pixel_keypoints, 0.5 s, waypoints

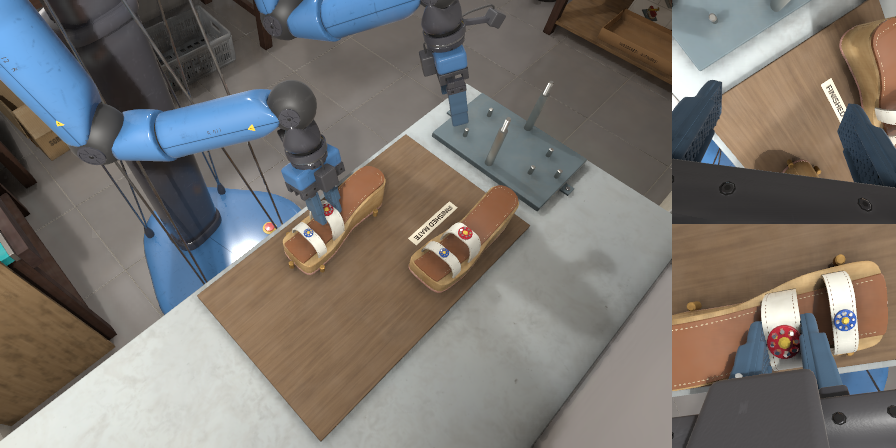R -17 -25 850, 22 69 69, -73 59 -36, 27. L 222 -230 865, 30 63 72, 3 75 -66, 94. Camera 809, 1 -52 -85

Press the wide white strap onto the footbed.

R474412517494481510486490522 L608230499
